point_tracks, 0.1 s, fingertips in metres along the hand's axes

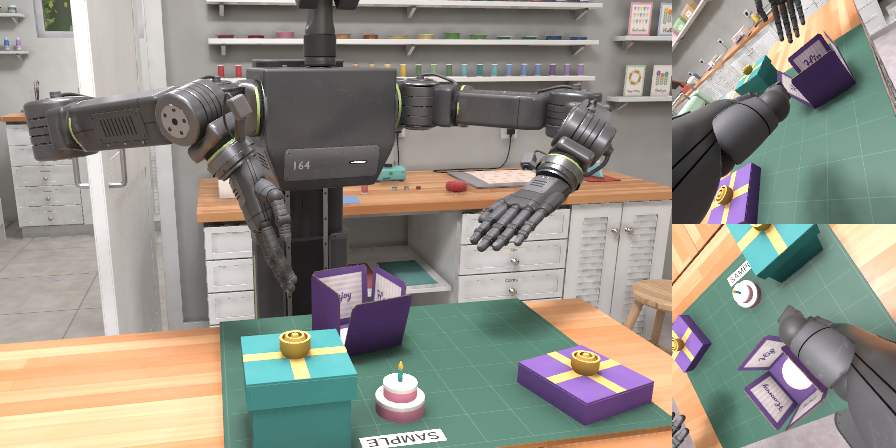R -24 -5 778, 93 24 28, -17 96 -24, 36, tips 47 77 57, 22 121 81, 4 129 85, -14 122 82, -32 103 72. L 249 42 873, -15 98 16, 76 1 64, 36, tips 46 -76 57, 22 -121 81, 3 -128 87, -15 -122 81, -32 -103 72. Base. Camera 1271, 0 -97 -25
0: (221.5, 195.0, 0.744)
1: (319.6, 197.9, 0.785)
2: (311.7, 240.3, 0.771)
3 thumb: (0.047, 0.077, 0.057)
4 index: (0.022, 0.121, 0.081)
5 middle: (0.004, 0.129, 0.085)
6 ring: (-0.014, 0.122, 0.082)
7 little: (-0.032, 0.103, 0.072)
10: (529.1, 168.5, 0.854)
11: (523.6, 252.9, 0.891)
12: (500.6, 253.6, 0.855)
13 thumb: (0.046, -0.076, 0.057)
14 index: (0.022, -0.121, 0.081)
15 middle: (0.003, -0.128, 0.087)
16 ring: (-0.015, -0.122, 0.081)
17 little: (-0.032, -0.103, 0.072)
base: (0.000, 0.000, 0.000)

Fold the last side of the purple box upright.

0: (221.5, 195.0, 0.744)
1: (319.6, 197.7, 0.785)
2: (311.7, 240.5, 0.771)
3 thumb: (0.046, 0.077, 0.057)
10: (528.9, 168.7, 0.854)
11: (523.5, 253.0, 0.891)
12: (500.4, 253.8, 0.855)
13 thumb: (0.046, -0.077, 0.057)
15 middle: (0.003, -0.131, 0.084)
16 ring: (-0.015, -0.124, 0.079)
